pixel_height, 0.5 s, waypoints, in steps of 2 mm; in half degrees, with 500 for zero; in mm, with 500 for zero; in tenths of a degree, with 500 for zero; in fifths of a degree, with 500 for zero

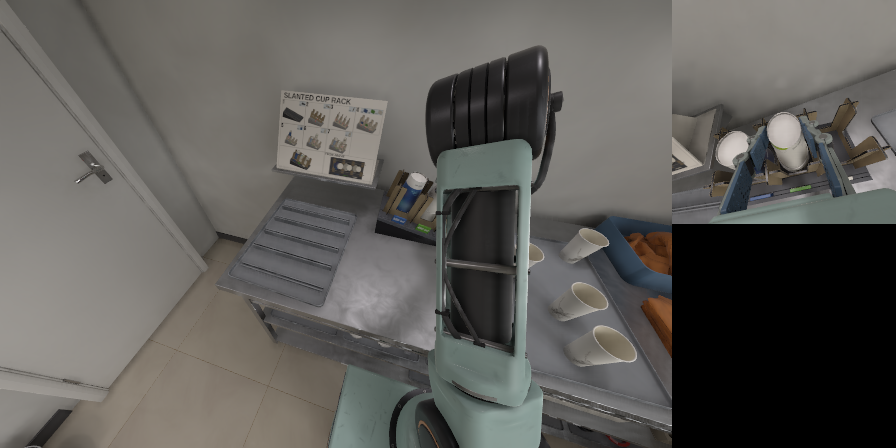R 389 463 633, 11 66 75, 94 17 -28, 54. Base. Head 17 47. Camera 1570, 0 73 68, 100 0 0

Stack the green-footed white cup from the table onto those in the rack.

R444187540499500500495 B500500500
